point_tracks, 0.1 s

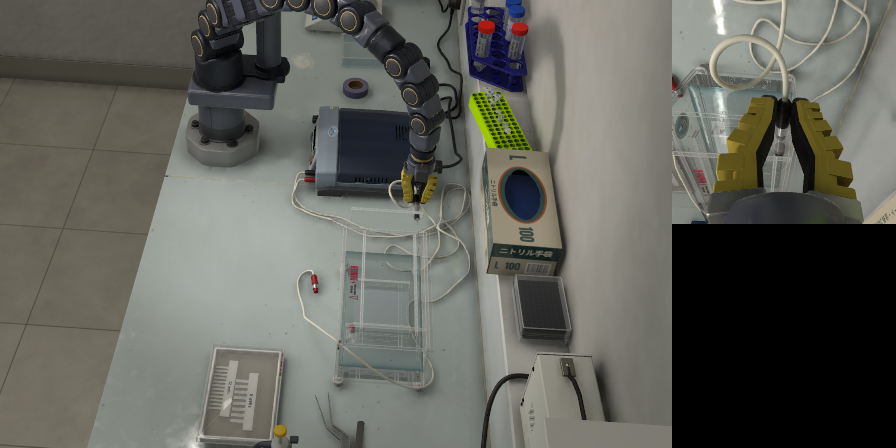R 151 -57 1678, -4 71 70, 100 7 -2, 5. Camera 2105, 4 -71 -70
0: (422.9, 142.4, 1.594)
1: (409.4, 192.0, 1.678)
2: (423.0, 192.9, 1.677)

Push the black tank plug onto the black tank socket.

0: (423.2, 143.4, 1.592)
1: (411.0, 193.2, 1.676)
2: (421.8, 193.9, 1.675)
